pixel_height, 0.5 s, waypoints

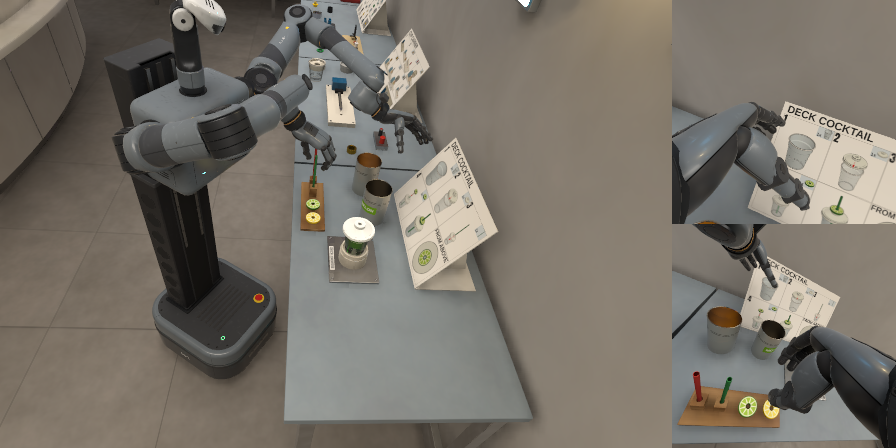R 31 733 993, 8 99 14, 96 -4 -29, 40, tips 17 18 123, 26 75 125, 6 75 125, -15 75 121. L 335 705 1079, 48 63 -61, -81 3 -59, 96, tips 17 13 122, 29 -106 123, 6 -107 125, -18 -107 121. Base. Camera 960, 8 71 70, 99 -12 0

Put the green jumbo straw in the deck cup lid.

R316150201483490509499t500499500i500499500m500500500r500500500 L417139253492495497500t500500500i500500500m500500500r500500500 B500500500
